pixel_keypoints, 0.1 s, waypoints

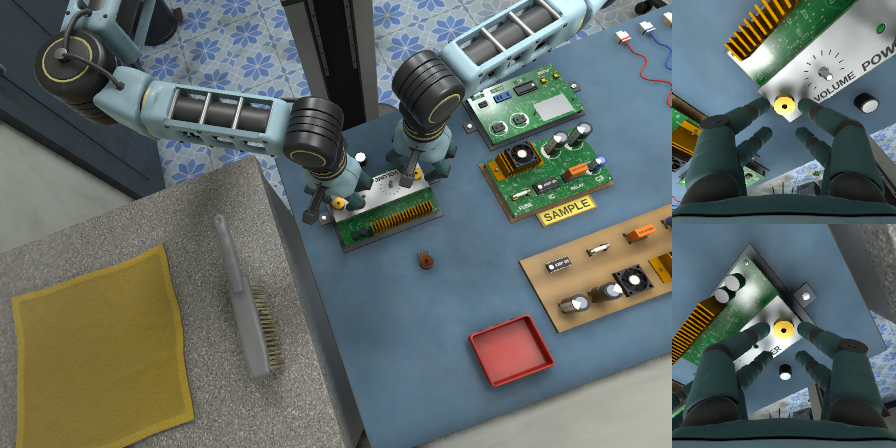R 10 -55 668, 17 25 95, -92 -30 25, 27, tips 19 -22 131, 19 22 131, -19 21 131, -19 -21 131. L 149 -108 665, 17 25 95, -92 -30 24, 28, tips 18 22 132, 19 -22 132, -19 -21 131, -19 22 131. Base. Camera 660, -14 -33 -93

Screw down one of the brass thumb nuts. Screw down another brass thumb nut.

R487416501506443514484470489t500501500i500500500m500501500r500499500 L579360502561424490583397516t500500500i500499500m500500500r500500500 B500500500
